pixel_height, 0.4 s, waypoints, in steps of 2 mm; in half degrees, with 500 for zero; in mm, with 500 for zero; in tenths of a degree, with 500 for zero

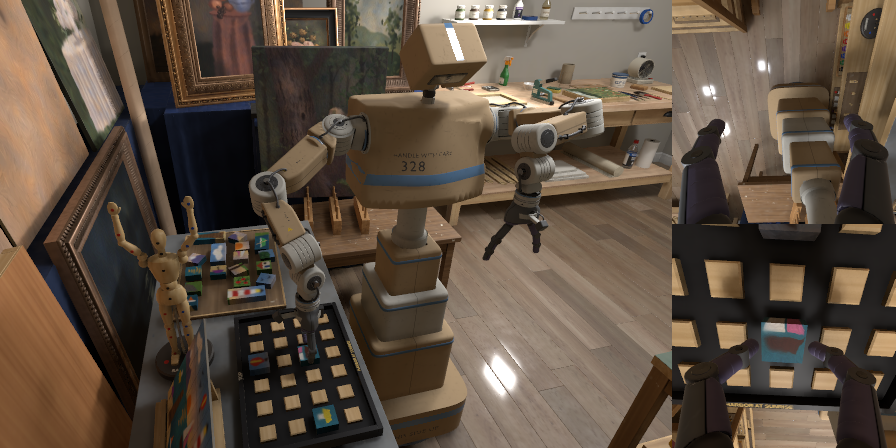R -59 856 815, 0 100 -1, -26 1 97, 54, tips 0 -36 146, 0 35 147. L 475 625 939, 0 100 0, -97 0 -25, 126, tips 0 75 146, 0 -74 147. Base. Camera 1648, 1 50 86, 100 -2 0

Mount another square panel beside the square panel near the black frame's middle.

R294325408501479500503t500498500i500502500 L511251511500500500500 B500500500
